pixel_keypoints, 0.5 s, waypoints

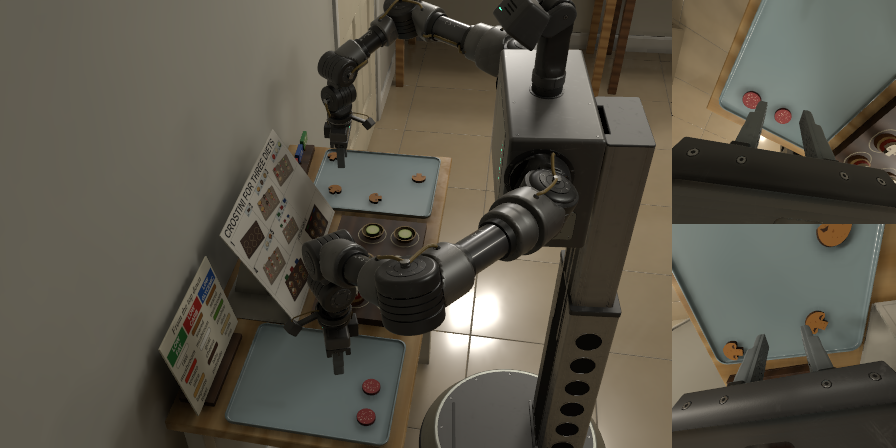R 18 -186 2164, 5 76 65, -12 65 -75, 42. L 2 273 1546, 5 76 65, -14 -64 76, 42. Base. Camera 1346, -5 -76 -65

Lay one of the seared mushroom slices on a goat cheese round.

R495328546502372543493389546 L498639500498682500502717500 B500500500
